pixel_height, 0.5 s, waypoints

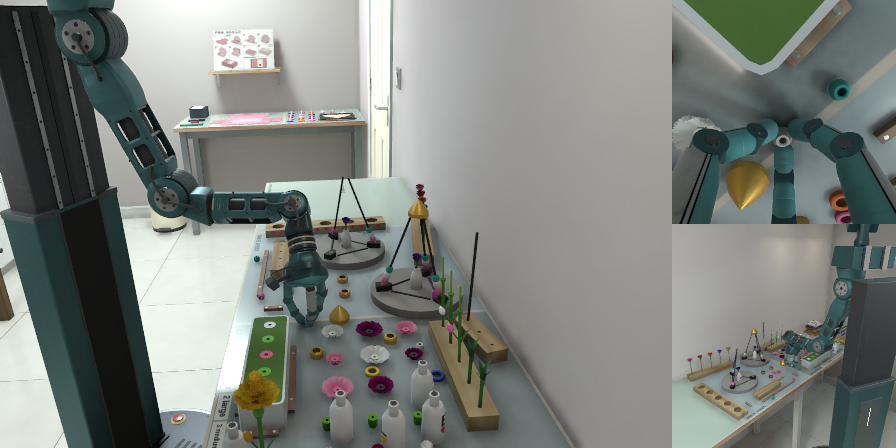R -81 602 981, 0 100 0, -29 0 96, 13, tips 0 -15 153, 12 7 155, -13 8 153. Base. Camera 620, -1 36 93, 100 3 0

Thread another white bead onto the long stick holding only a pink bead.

R307317016500500500487t500506497i491494495m506496497 B500500500
